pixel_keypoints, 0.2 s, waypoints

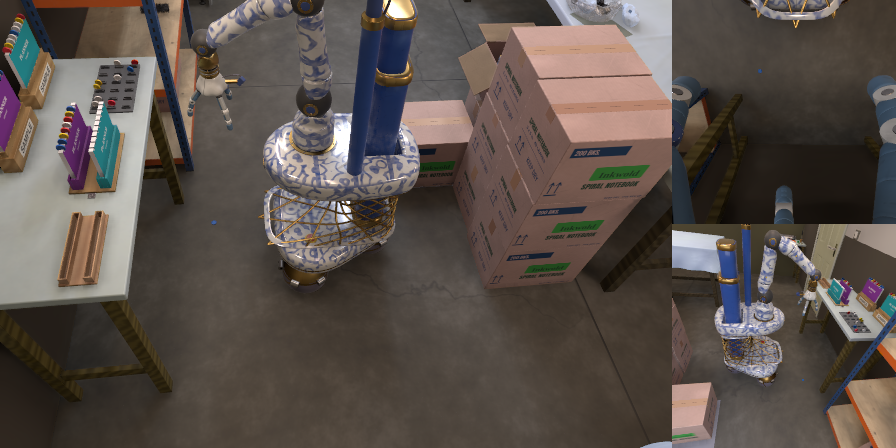R -383 -361 1656, -5 59 80, -38 73 -56, 142, tips 0 -82 146, 71 41 147, -71 41 146. Base. Camera 1915, 6 -59 -80

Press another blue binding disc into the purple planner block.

R377306525t500499500i500500500m500500500 B499500500
